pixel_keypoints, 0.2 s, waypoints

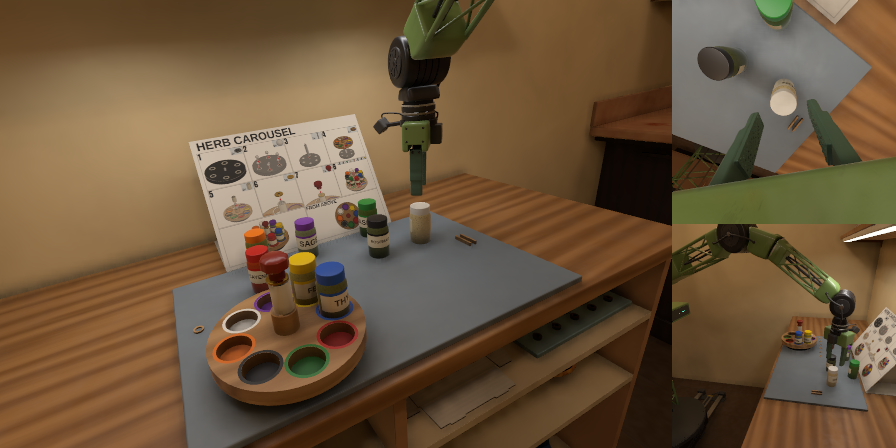R 172 -75 745, 9 92 38, 32 -39 86, 58. Base. Camera 372, -11 -91 -39

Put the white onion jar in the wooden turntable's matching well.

R581368507579464508583446507 B500500500
